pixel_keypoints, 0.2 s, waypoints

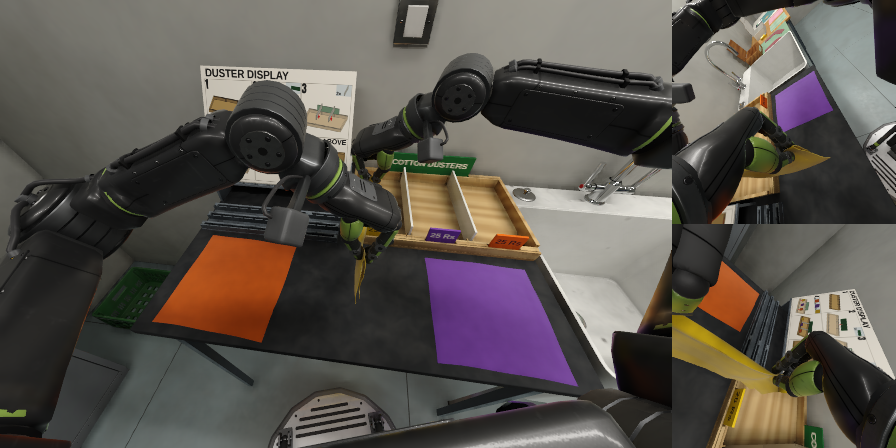R 67 -93 486, 2 52 85, -94 -28 20, 0, tips 16 37 125, 25 48 125, 4 47 125, -10 43 56, -22 42 51. L 47 43 359, 2 65 76, -100 6 -2, 0, tips 15 -36 125, 24 -49 125, 8 -49 127, -10 -43 56, -22 -42 51. Base. Head -8 47. Camera 509, 0 -68 -73

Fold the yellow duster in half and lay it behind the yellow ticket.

R540358513538434510528430510t501522492i496490495m501492495r500500500l501499501 L542451516526538511539537512t502479493i497509496m497510494r500500500l500500500 B530464500
